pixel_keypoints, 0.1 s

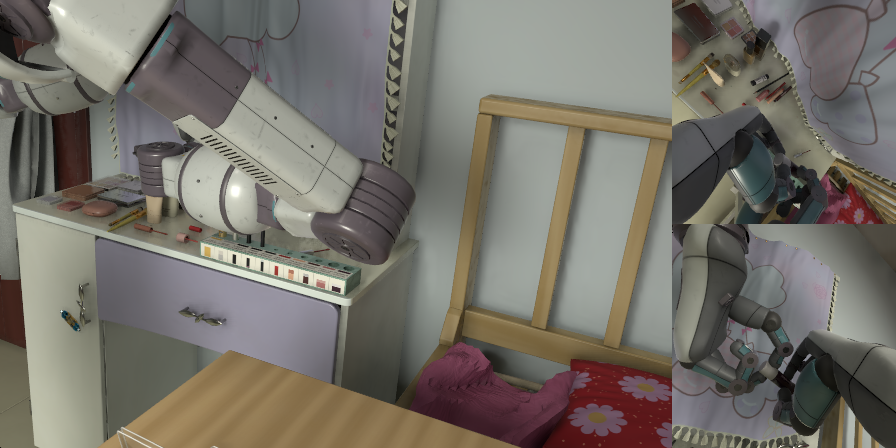R -177 -145 1406, 35 26 90, 56 -83 2, 6, tips 25 39 133, 26 75 136, 9 56 80. L -214 -162 1405, 83 54 -14, 25 -57 -78, 6, tips 25 -38 133, 27 -73 135, 9 -56 78. Base. Camera 551, 8 -94 -33

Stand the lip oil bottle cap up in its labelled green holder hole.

R385361500412399500417388500t500504499i501496498m500499499 L349337500396377501396386499t500492497i502509496m500500500 B500500500
